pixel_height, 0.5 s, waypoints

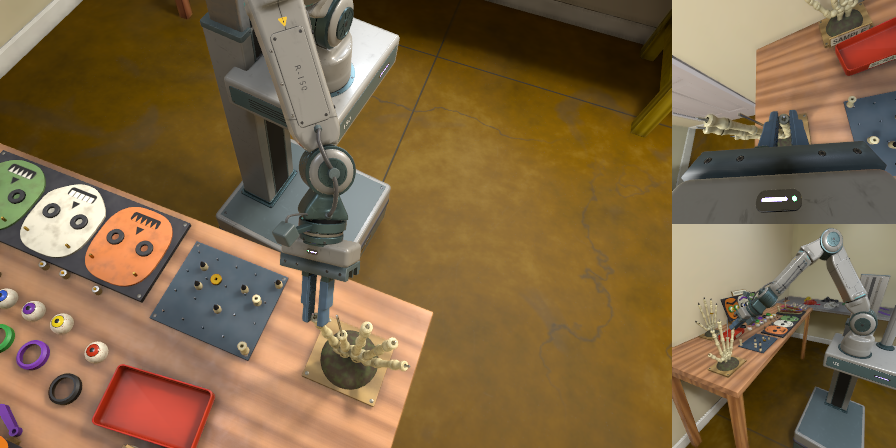R -9 690 214, -6 67 -74, -87 33 36, 15. Base. Camera 871, 3 88 48, 100 -3 0

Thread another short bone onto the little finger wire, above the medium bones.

R315314180500500500515 B500500500
